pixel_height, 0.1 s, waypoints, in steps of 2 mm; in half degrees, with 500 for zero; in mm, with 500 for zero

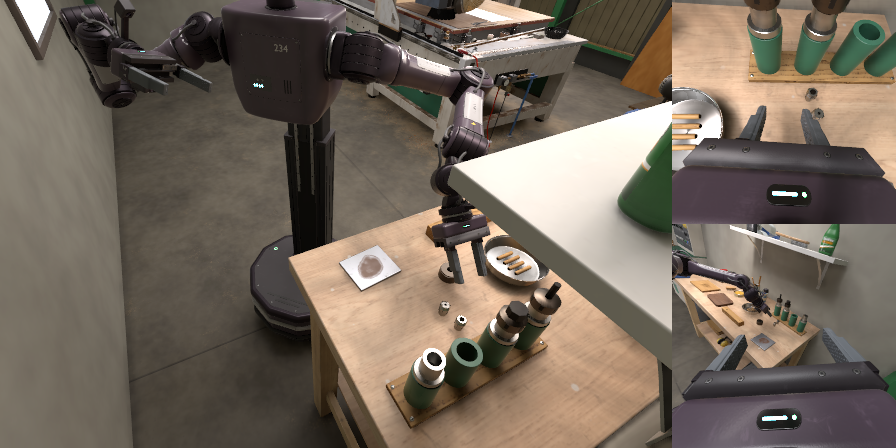R -282 266 666, 88 22 -42, -34 -31 -89, 110. L 305 582 476, 25 73 -64, -93 0 -37, 50. Camera 1542, 2 68 73, 100 -2 0

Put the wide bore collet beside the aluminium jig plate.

R184085638500500500500 L465285478500501500500
